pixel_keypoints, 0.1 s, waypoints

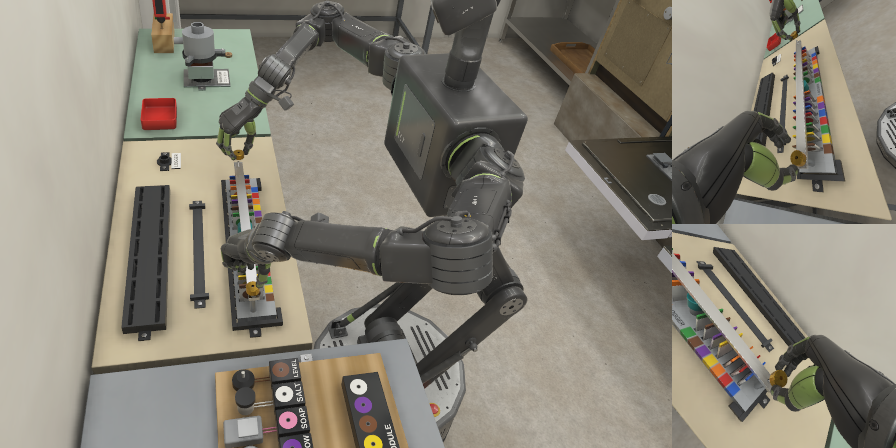R -249 -183 1392, -10 73 67, -85 29 -44, 20, tips 16 27 124, 24 63 125, 6 62 125, -10 42 56, -22 42 51. L -163 98 1077, -10 73 67, 58 59 -56, 35, tips 15 -22 124, 24 -71 125, 6 -72 125, -9 -40 66, -21 -39 60. Base. Camera 947, 9 -73 -67

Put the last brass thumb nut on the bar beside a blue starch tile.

R401332502407391499397395504t500512497i499494498m500493497r501500500l501499501 L416510506423587507411563504t500500500i500499500m500500500r500500500l500500500 B500500500
